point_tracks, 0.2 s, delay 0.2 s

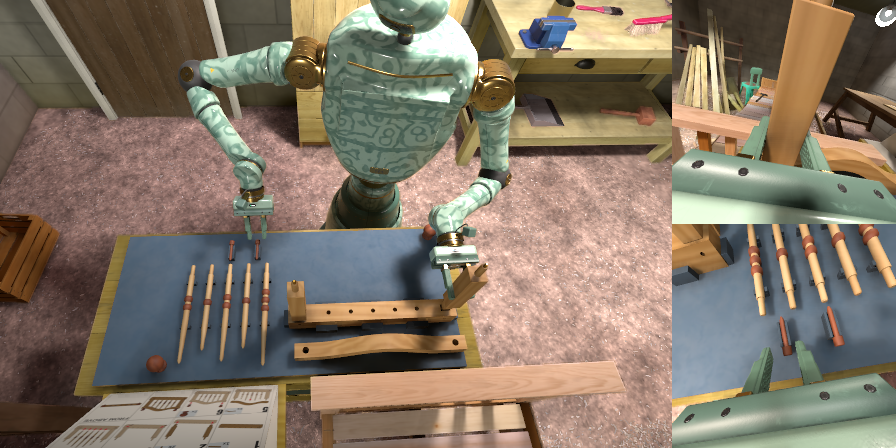R -241 32 1114, 0 90 43, -100 4 -7, 33. L 311 174 910, 6 90 -43, -100 3 -7, 39. Base. Camera 1064, 4 -50 -86
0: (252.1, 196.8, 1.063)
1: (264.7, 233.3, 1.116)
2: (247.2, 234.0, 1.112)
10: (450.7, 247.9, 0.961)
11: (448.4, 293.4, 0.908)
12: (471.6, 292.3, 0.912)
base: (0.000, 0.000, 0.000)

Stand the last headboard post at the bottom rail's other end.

0: (252.0, 196.8, 1.063)
1: (264.7, 233.3, 1.116)
2: (247.2, 234.0, 1.112)
10: (448.1, 250.9, 0.978)
11: (447.8, 295.6, 0.925)
12: (466.6, 294.6, 0.929)
